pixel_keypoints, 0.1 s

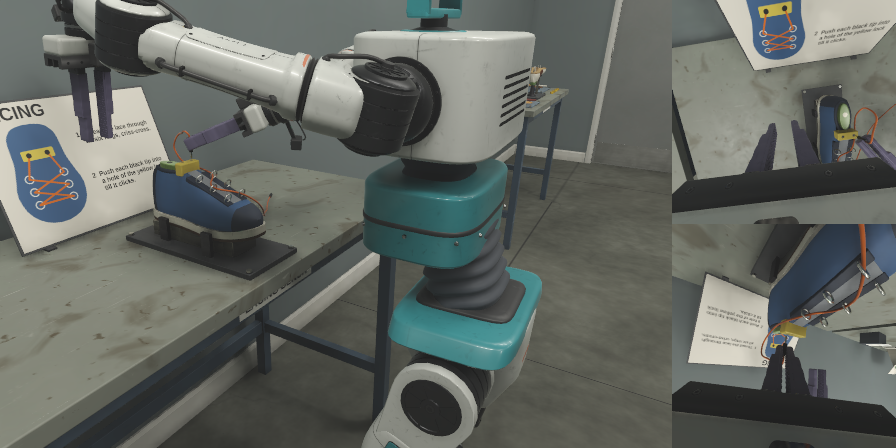R -292 -167 1046, -92 34 16, -3 37 -93, 6. L -434 -166 929, -9 91 41, 52 -31 80, 28. Base. Camera 1301, 1 -93 -37

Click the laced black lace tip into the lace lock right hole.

R410350502359380499356383504 L254260500 B500500500
